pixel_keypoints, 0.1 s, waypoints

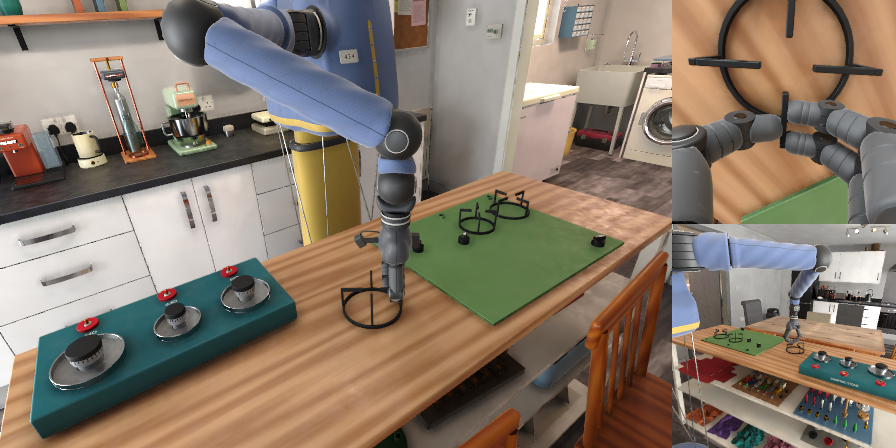R 132 156 841, 6 88 47, 8 -48 88, 0, tips 0 -12 158, 15 10 160, -15 10 159. Base. Camera 584, -7 -88 -47

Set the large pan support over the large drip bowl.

R558525491557597492556588492t500513492i500489494m500490494 B500501500
